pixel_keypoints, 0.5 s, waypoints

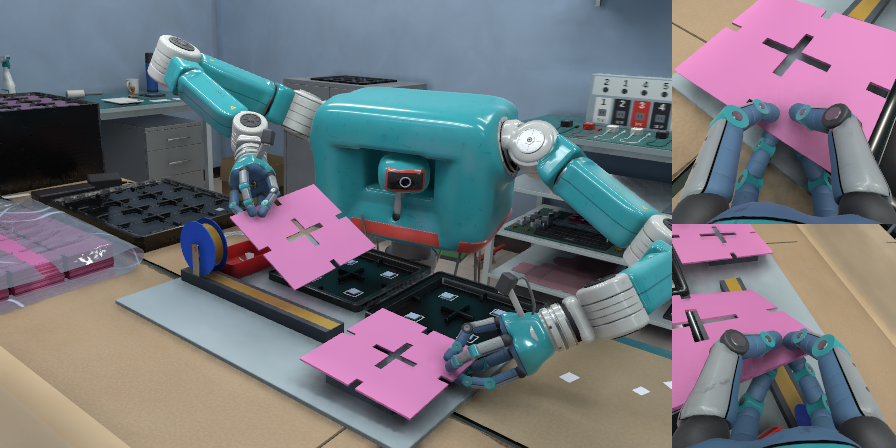R -139 -17 1044, 14 73 -66, -93 33 16, 8, tips 0 -11 122, 9 0 123, 0 10 122, -7 0 123. L 163 193 822, -89 41 20, -27 -82 50, 12, tips 0 15 123, 15 0 123, 0 -10 124, -12 0 123. Base. Camera 1219, 2 -95 -31

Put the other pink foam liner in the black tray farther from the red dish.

R415414500424481501413487499t500502499i495498498m500497499r504498498 L708654497619690490623711496t500494498i491500497m500506496r508500497 B500500500
